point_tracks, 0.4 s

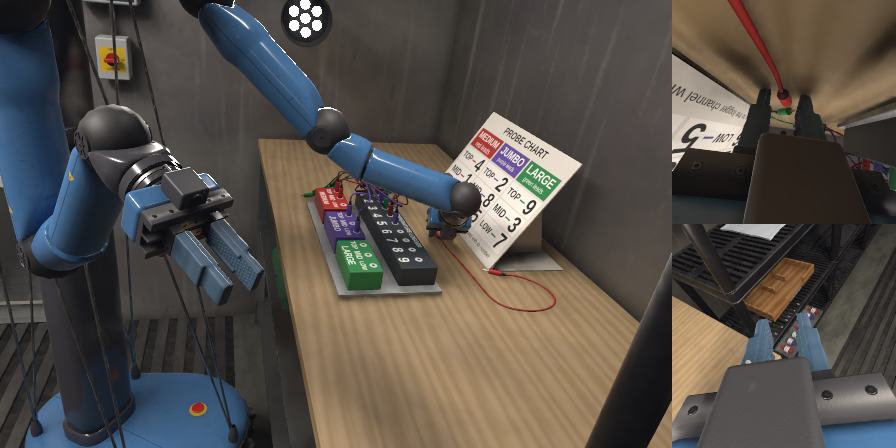R -96 53 487, 67 66 -35, -65 28 -71, 27. L 259 18 1283, -3 31 95, -99 -10 0, 27. Base. Camera 581, 10 -89 -44
0: (164.7, 198.1, 0.529)
1: (252.7, 270.3, 0.504)
2: (213.7, 287.9, 0.471)
10: (450.1, 215.0, 1.169)
11: (428.9, 229.4, 1.283)
12: (447.7, 231.3, 1.283)
base: (0.000, 0.000, 0.000)

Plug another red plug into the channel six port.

0: (164.8, 197.8, 0.530)
1: (252.7, 269.8, 0.504)
2: (213.8, 287.4, 0.471)
10: (449.6, 214.8, 1.172)
11: (428.5, 229.9, 1.285)
12: (447.3, 231.8, 1.285)
